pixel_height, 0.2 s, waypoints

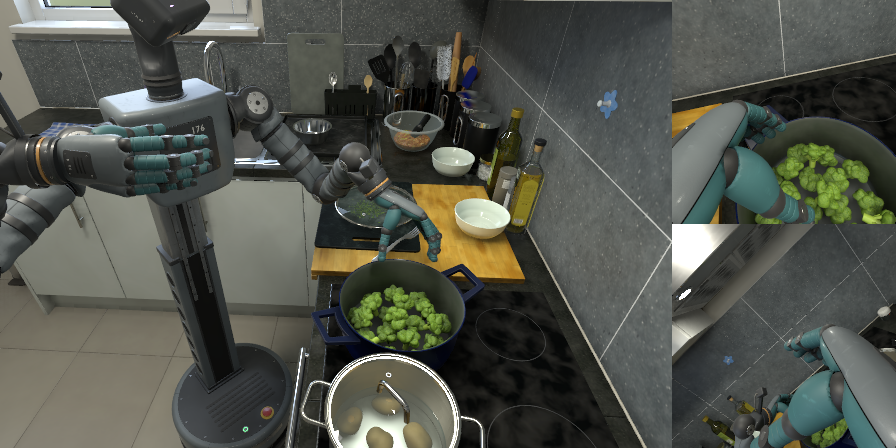R -212 227 513, 69 12 72, 73 -10 -68, 96, tips 15 -12 123, 21 106 124, 4 106 125, -13 107 122, -28 104 102. L 144 531 629, 1 85 -52, -100 1 -1, 88, tips 15 5 125, 21 -98 126, 3 -98 125, -13 -98 122, -28 -104 102. Camera 722, 0 59 81, 100 0 0

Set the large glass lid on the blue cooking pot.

R177136494500500500500 L412240189499493500499i500500500m500500500r500500500l500502501
